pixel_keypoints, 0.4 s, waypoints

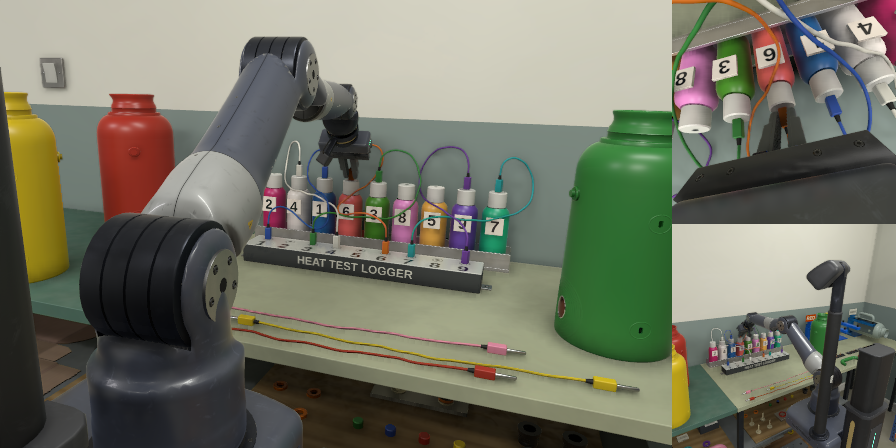R 35 -124 1221, 15 56 82, -97 -9 23, 12. Base. Camera 375, 2 -97 -25

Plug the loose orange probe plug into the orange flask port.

R507369500525423498502421502 B500500500
